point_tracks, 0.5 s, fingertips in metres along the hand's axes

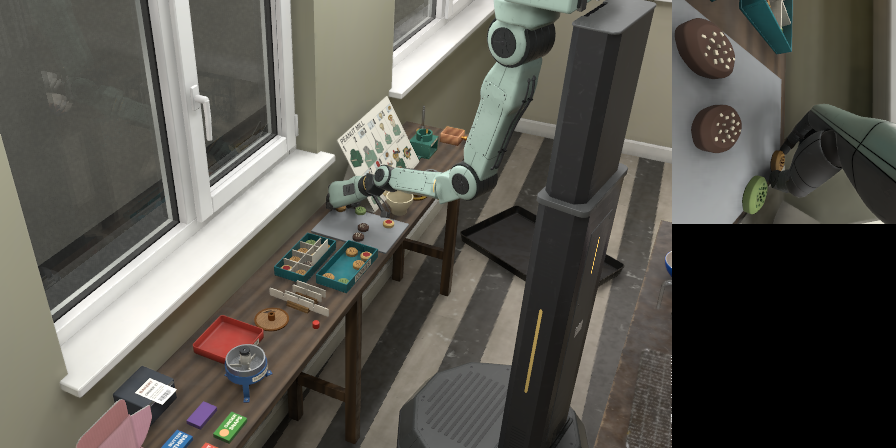R 15 -59 2430, -8 21 98, -99 8 -10, 18, tips 19 30 149, 20 81 151, 8 52 89, -13 48 79. Camera 1321, -1 -83 -55
0: (343.2, 195.8, 2.313)
1: (345.5, 204.3, 2.432)
2: (333.9, 205.2, 2.428)
3 thumb: (0.019, 0.030, 0.149)
4 index: (0.020, 0.081, 0.151)
5 middle: (0.008, 0.052, 0.089)
6 ring: (-0.013, 0.048, 0.079)

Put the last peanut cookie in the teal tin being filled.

0: (346.2, 192.5, 2.297)
1: (345.2, 201.5, 2.415)
2: (338.5, 202.1, 2.413)
3 thumb: (0.020, 0.036, 0.147)
4 index: (0.021, 0.073, 0.149)
5 middle: (0.008, 0.052, 0.083)
6 ring: (-0.013, 0.048, 0.073)
